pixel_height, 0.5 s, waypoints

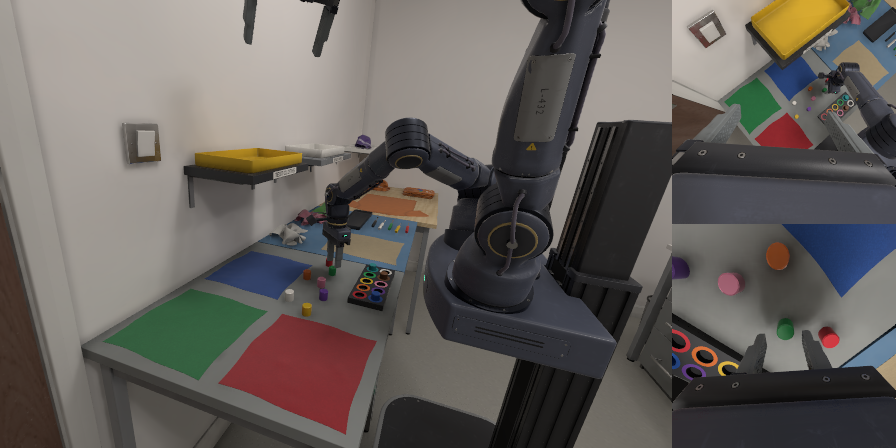R 29 427 938, 1 100 0, -45 0 89, 46. L -97 -125 594, -26 82 51, 89 0 46, 110. Base. Camera 480, 3 31 95, 100 -8 0

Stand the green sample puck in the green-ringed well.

R332267024500500501500 L284040605 B500500500
